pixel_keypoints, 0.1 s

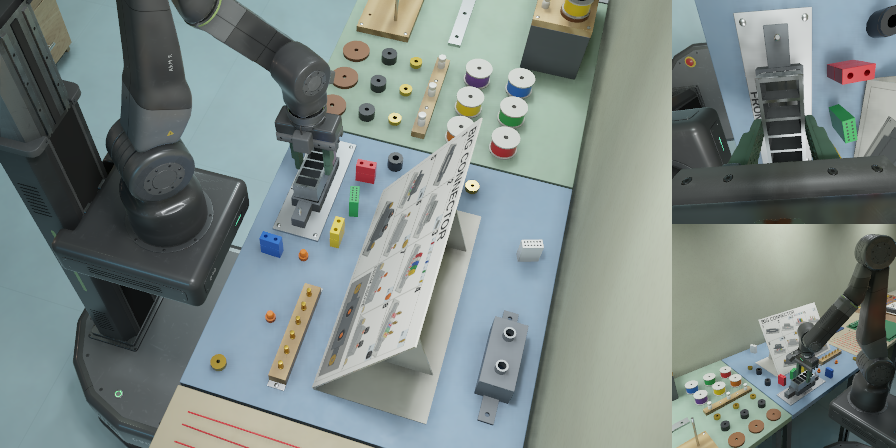R -41 -111 1422, 7 61 79, 95 21 -24, 47. Base. Camera 1188, 0 -56 -83

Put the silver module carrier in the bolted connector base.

R471342501462405500491414502 B500500500
